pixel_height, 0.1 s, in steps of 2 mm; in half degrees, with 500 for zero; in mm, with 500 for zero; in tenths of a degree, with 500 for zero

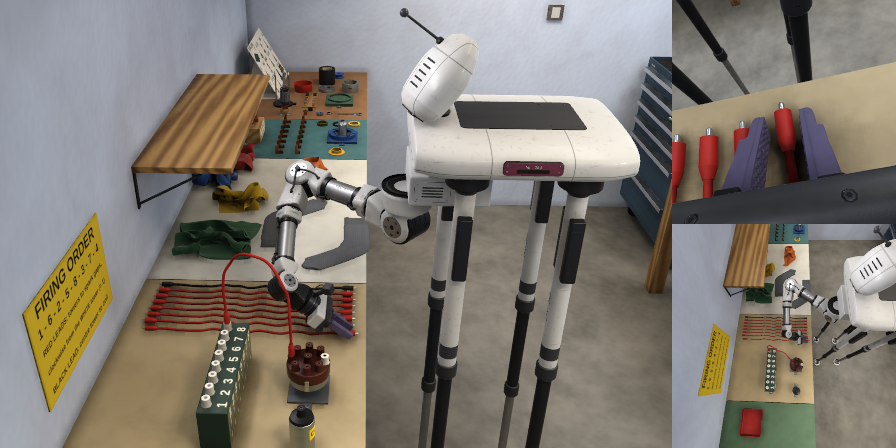R 30 1186 1518, 77 63 -4, -4 -1 -100, 26. Base. Camera 1202, 0 49 87, 100 0 0

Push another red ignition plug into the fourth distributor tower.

R347330007500500500500
